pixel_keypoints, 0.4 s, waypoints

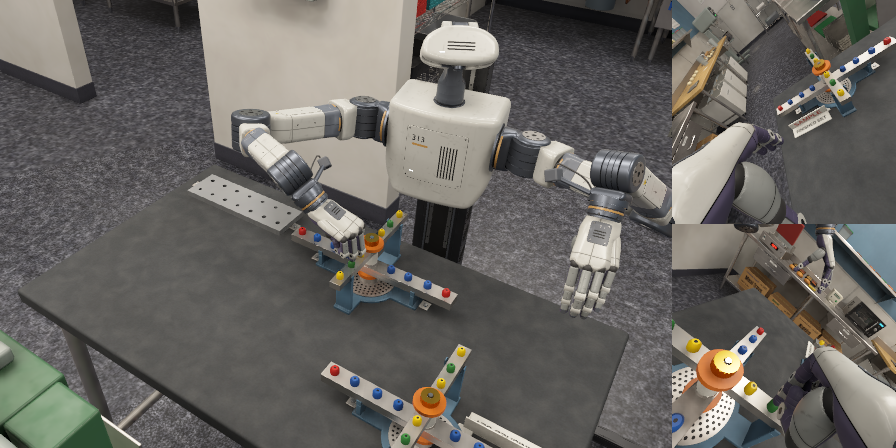R 33 69 1276, 14 84 52, 86 15 -48, 0, tips 21 44 81, 18 47 124, 6 44 74, -10 40 66, -22 39 60. L 431 115 1100, -2 79 61, 41 -55 73, 96, tips 15 12 123, 21 -106 124, 4 -106 125, -13 -107 122, -28 -104 102. Base. Camera 971, 2 -79 -61

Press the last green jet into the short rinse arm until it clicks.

R504498516507566516515569517t500500500i499502501m500500500r500500500l500500500 L751519499736566499728627500 B500500500
